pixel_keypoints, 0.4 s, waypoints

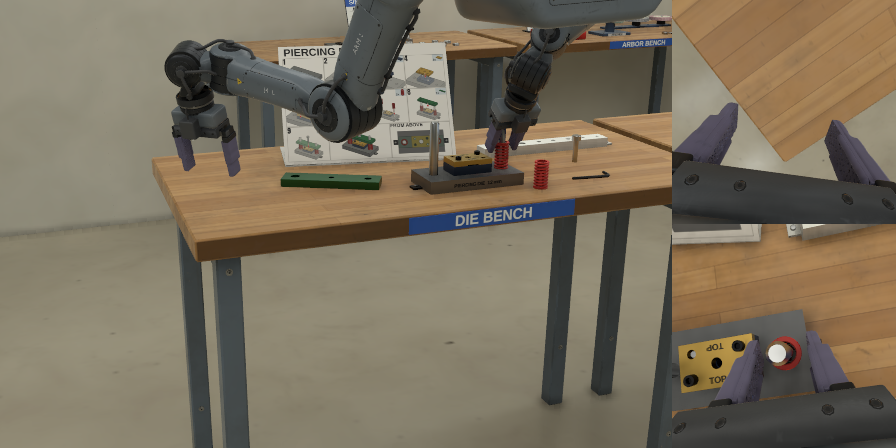R 370 -179 1992, -14 63 76, 95 -13 28, 47. L -241 -113 1721, 13 84 52, 89 13 -43, 94. Base. Camera 566, -1 -95 -32

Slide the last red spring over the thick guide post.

R695305472666370473694367472 L362327500 B500500500
